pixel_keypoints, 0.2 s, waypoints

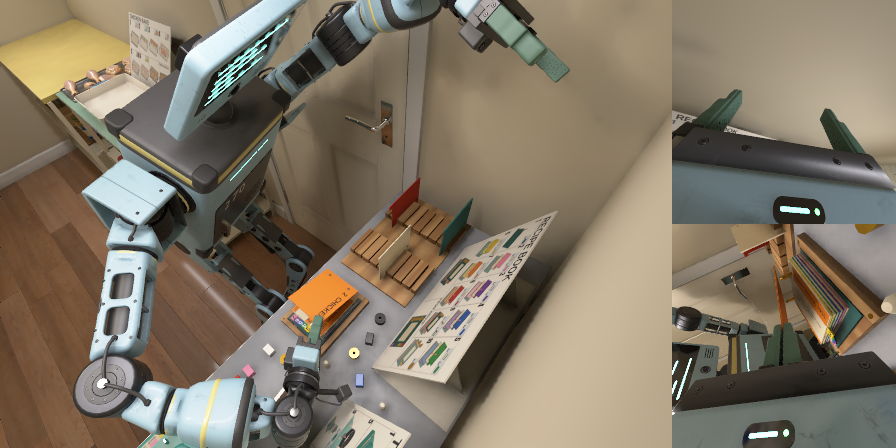R -41 221 760, 18 -62 77, -5 77 63, 2. L 256 -198 415, 49 82 -31, -69 14 -71, 110. Base. Camera 811, -12 -63 -77

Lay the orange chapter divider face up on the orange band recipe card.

R470723509482644512482651507 L646167500 B500500500
